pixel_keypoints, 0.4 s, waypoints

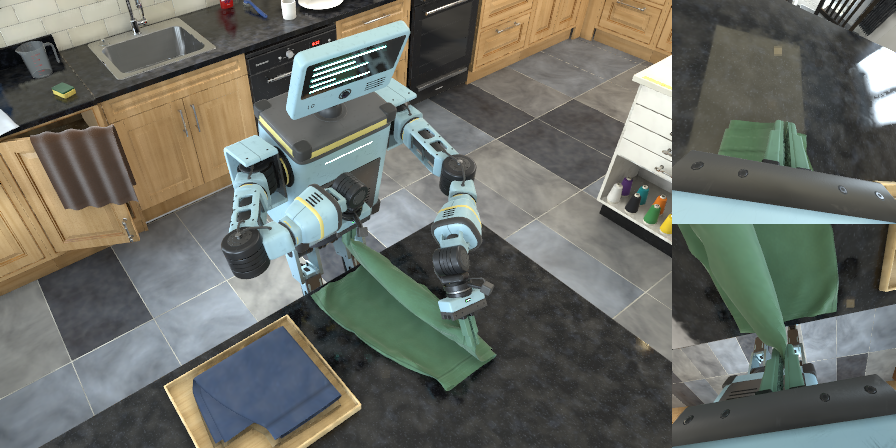R 37 44 1565, 1 63 78, -81 46 -36, 4. L 340 290 1376, 27 96 5, -85 26 -46, 4. Base. Camera 2229, -4 -72 -69

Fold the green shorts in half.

R501507509506541509498549507 L614618509624689507629685505
